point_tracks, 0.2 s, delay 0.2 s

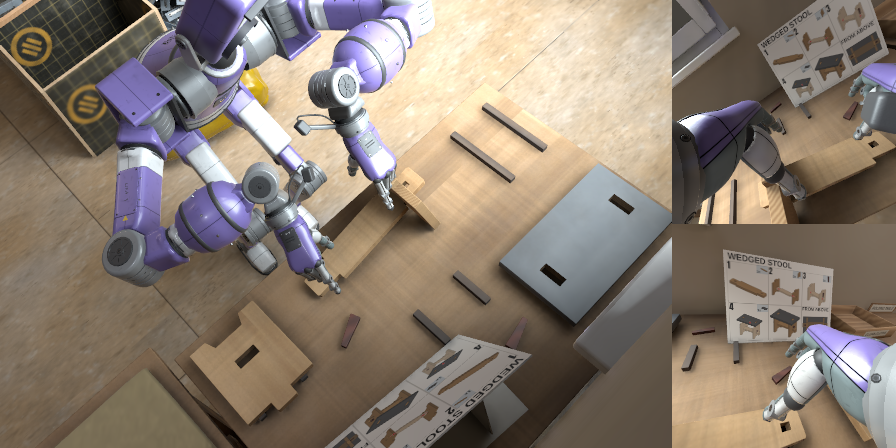R -7 83 1314, 53 40 75, 14 83 -54, 59, tips 15 -4 124, 15 97 126, 6 44 72, -10 41 64. L 68 -70 1300, 7 47 88, -67 -63 39, 63, tips 15 6 125, 15 -100 126, 6 -44 72, -10 -40 65. Base. Camera 1332, -12 -45 -89
0: (296.1, 242.1, 1.225)
1: (328.6, 248.3, 1.336)
2: (334.0, 283.2, 1.292)
3: (0.015, -0.004, 0.124)
4: (0.015, 0.097, 0.126)
5: (0.006, 0.044, 0.072)
6: (-0.010, 0.041, 0.064)
10: (368.4, 151.7, 1.194)
11: (355.5, 173.6, 1.316)
12: (385.0, 200.1, 1.283)
13: (0.015, 0.006, 0.125)
14: (0.015, -0.100, 0.126)
15: (0.006, -0.044, 0.072)
16: (-0.010, -0.040, 0.065)
base: (0.000, 0.000, 0.000)

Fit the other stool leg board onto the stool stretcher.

0: (272.0, 289.9, 1.210)
1: (313.3, 302.8, 1.309)
2: (299.1, 339.8, 1.272)
3: (0.015, -0.005, 0.124)
5: (0.006, 0.043, 0.074)
6: (-0.010, 0.041, 0.066)
10: (353.4, 179.7, 1.230)
11: (345.9, 196.6, 1.354)
12: (374.5, 222.3, 1.320)
15: (0.006, -0.043, 0.074)
